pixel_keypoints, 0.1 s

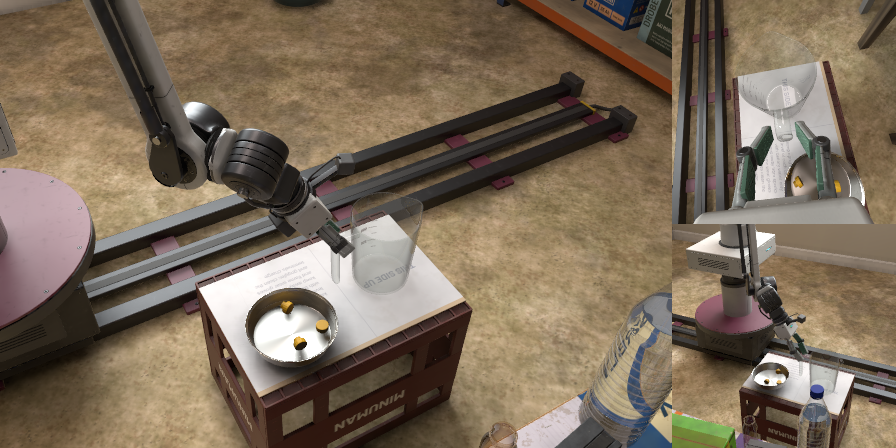R 4 26 1102, 45 42 79, 50 62 -61, 35. Camera 1211, 2 -72 -70

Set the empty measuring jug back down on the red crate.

R465470496486492507515547485
